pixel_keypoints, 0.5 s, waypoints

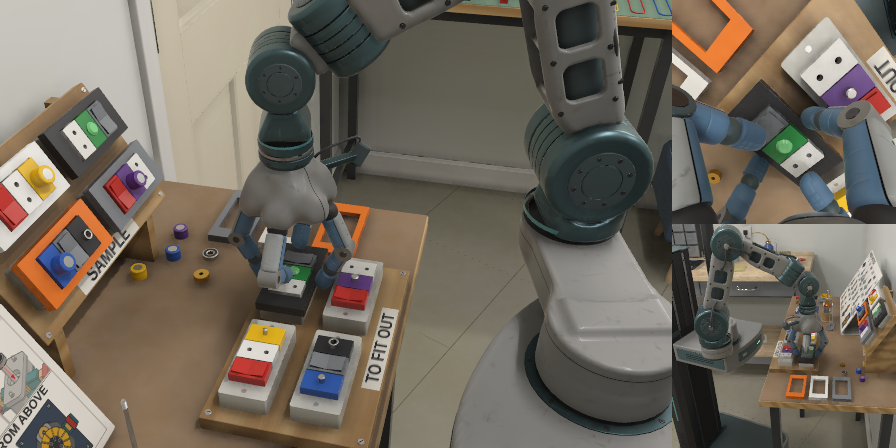R -52 57 869, 1 81 58, -23 57 -79, 48, tips 0 -33 129, 37 0 159, 0 34 127, -36 0 159. Base. Camera 1453, 0 -81 -58

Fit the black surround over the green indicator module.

R452444499465540501448596497t500500500i482500494m500499500r518500494 B500500500
